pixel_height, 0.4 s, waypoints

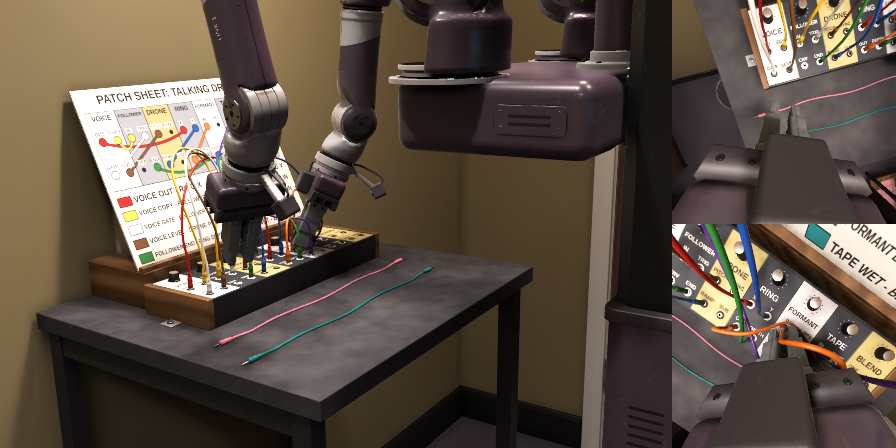R -71 344 1306, -43 90 -6, -15 0 99, 14. L -144 289 1042, -20 91 37, 88 -1 48, 15. Base. Camera 409, -1 24 97, 100 3 0

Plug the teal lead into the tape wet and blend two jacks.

R307235070500500500500 L237251120 B500500500
